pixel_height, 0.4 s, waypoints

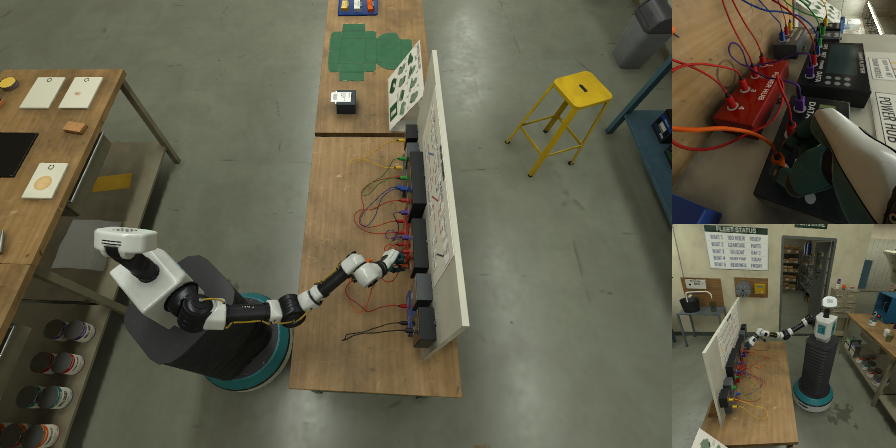R 201 1360 525, 76 64 -8, 11 0 99, 3, tips 17 34 124, 16 59 125, 6 45 63, -10 43 56, -22 42 50. Base. Camera 1562, -4 88 47, 100 5 0

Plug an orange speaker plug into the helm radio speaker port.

R402265202500500500497t504534483i507467482m500500500r499500501l500500500
